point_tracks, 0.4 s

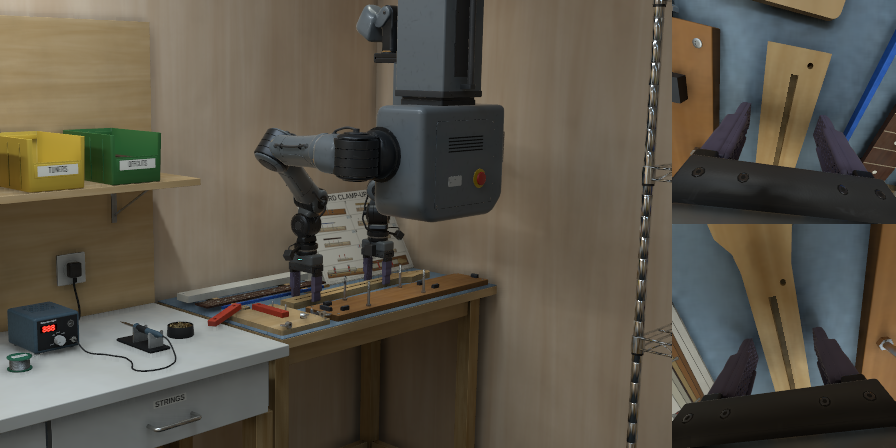R 129 171 3066, -1 99 16, 73 12 -67, 64. L -88 206 2834, -1 99 16, -73 -12 68, 73. Base. Camera 1588, 1 -99 -16
0: (376.7, 239.9, 3.047)
1: (366.0, 275.4, 3.094)
2: (386.2, 279.5, 3.037)
10: (305.0, 253.2, 2.815)
11: (293.6, 291.2, 2.866)
12: (316.2, 296.4, 2.803)
base: (0.000, 0.000, 0.000)

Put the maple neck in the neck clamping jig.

0: (376.6, 242.4, 3.048)
1: (365.8, 277.9, 3.095)
2: (386.0, 282.1, 3.039)
10: (304.9, 256.2, 2.817)
11: (293.4, 294.0, 2.868)
12: (316.0, 299.4, 2.805)
